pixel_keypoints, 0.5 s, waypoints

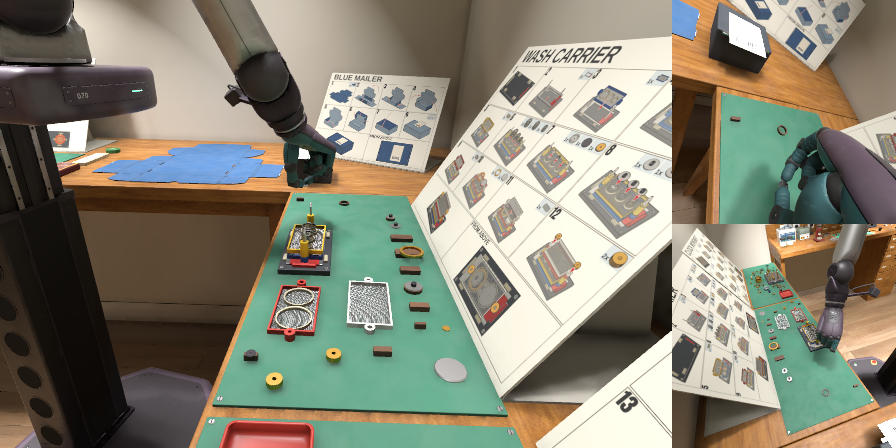R -59 -69 738, -3 92 39, 59 -30 75, 1, tips 18 35 106, 19 57 108, 6 44 65, -10 42 58, -22 41 52. Base. Camera 1186, 3 -92 -39

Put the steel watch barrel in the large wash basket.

R474373367470480380477477374t500504498i500497499m500500500r500500501l500500500 B499500500
